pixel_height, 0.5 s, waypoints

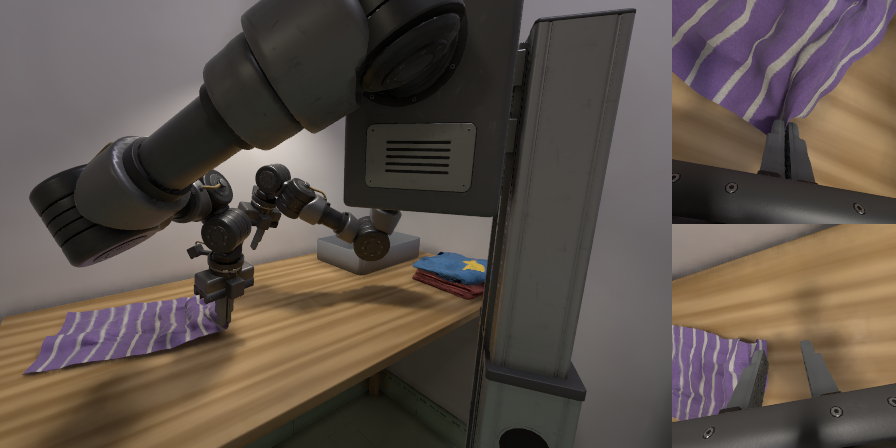R -245 252 892, -41 90 15, 71 21 67, 36. L -235 351 654, -14 98 16, 63 -4 77, 2. Base. Camera 391, 0 21 98, 100 -2 0

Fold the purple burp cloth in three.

R246243139 L246321039500497499498 B500500500
